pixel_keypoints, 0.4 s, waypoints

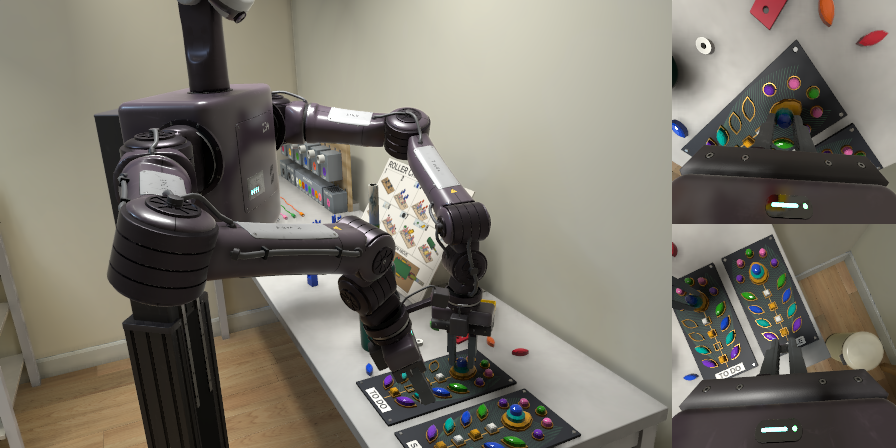R 139 261 858, 45 83 31, 5 33 -94, 12. L 246 265 1078, 6 94 33, 92 8 -38, 25. Base. Camera 1460, -5 -94 -33

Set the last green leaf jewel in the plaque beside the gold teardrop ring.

R555658504587740498589751511 L625612499635696499612690499 B500500500
